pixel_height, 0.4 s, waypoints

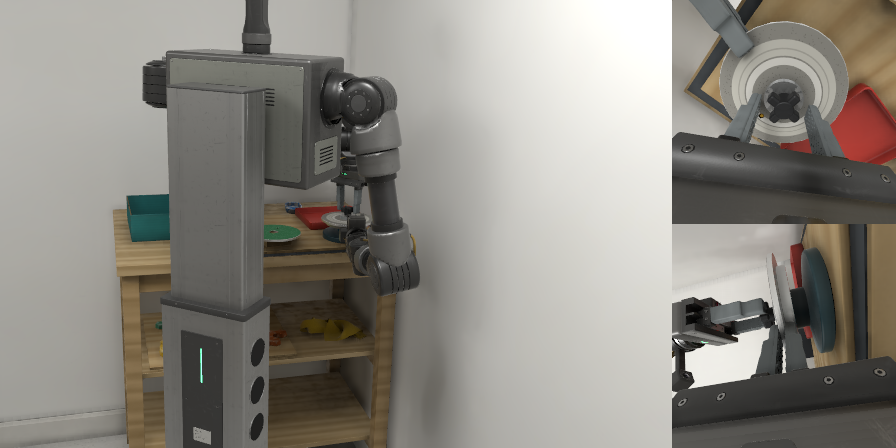R 67 585 2074, -11 0 99, 0 100 0, 6. L 58 550 2153, 0 100 0, -75 0 66, 52. Base. Camera 651, 1 27 96, 100 -4 0

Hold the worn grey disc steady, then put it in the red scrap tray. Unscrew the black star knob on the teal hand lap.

R350225067500500500494 L347207101500604500500 B500500500
